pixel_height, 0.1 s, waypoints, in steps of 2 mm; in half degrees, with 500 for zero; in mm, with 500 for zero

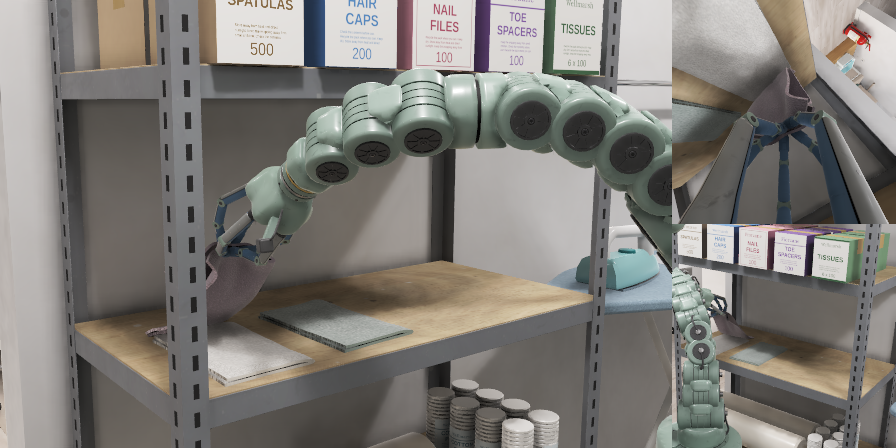R -154 220 1130, -52 57 63, -30 -82 49, 8, tips 0 0 191, 7 -2 192, 9 12 192, -8 12 192, -9 -3 191. Camera 1329, 0 16 99, 100 0 0

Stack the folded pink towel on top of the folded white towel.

R236260547501500501545t500530482i456514472m472462474r529460472l542514473
